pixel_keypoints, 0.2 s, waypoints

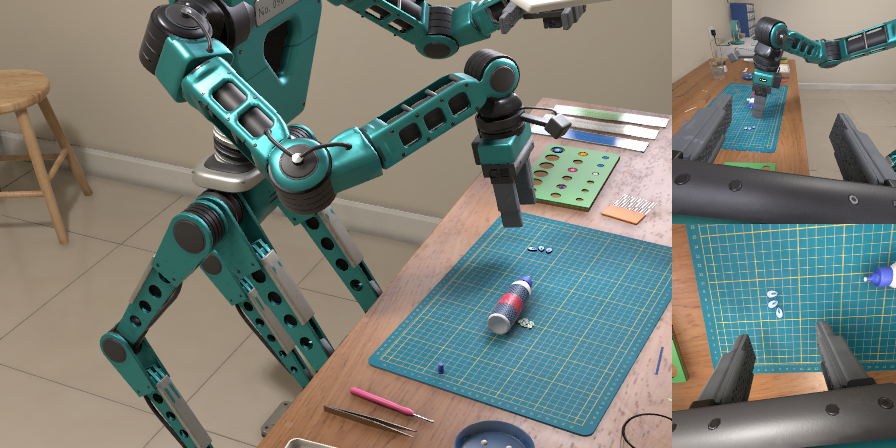R 267 -24 1522, 25 87 42, -41 49 -77, 59. L 326 -331 1706, -43 53 -73, -87 -3 49, 94. Camera 830, -5 -86 -50

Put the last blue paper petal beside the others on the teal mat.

R645343496676434495663474491 L717157500
